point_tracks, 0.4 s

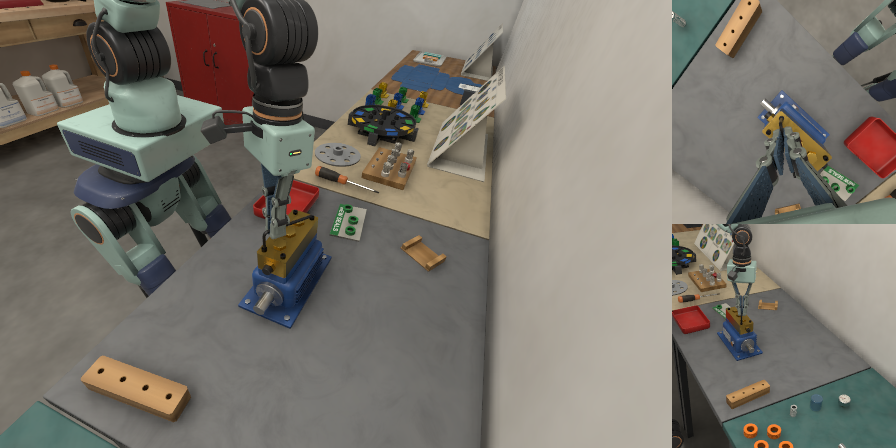R -100 1 542, -13 78 61, -59 -55 59, 3. Base. Camera 541, 10 -76 -64
0: (275.9, 158.2, 0.469)
1: (278.1, 227.7, 0.535)
2: (271.4, 219.9, 0.549)
base: (0.000, 0.000, 0.000)

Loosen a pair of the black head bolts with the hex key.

0: (285.7, 146.9, 0.477)
1: (284.1, 216.6, 0.543)
2: (280.8, 209.4, 0.557)
